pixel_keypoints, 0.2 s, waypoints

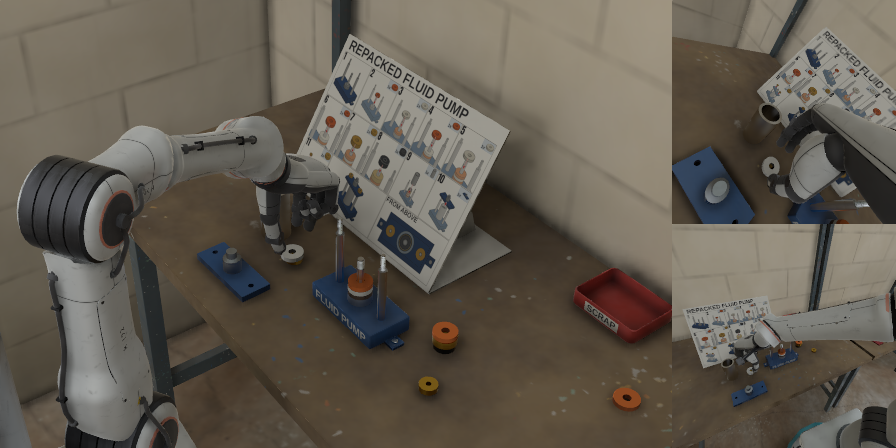R -75 11 1703, 2 78 63, 50 -55 67, 53, tips 22 29 177, 33 104 178, 9 103 178, -14 57 94, -31 55 84. Base. Camera 1104, 0 -80 -60

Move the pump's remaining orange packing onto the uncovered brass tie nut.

R457389476447497476472460479t500500500i500500500m500500500r500500499l500501499 B500500500
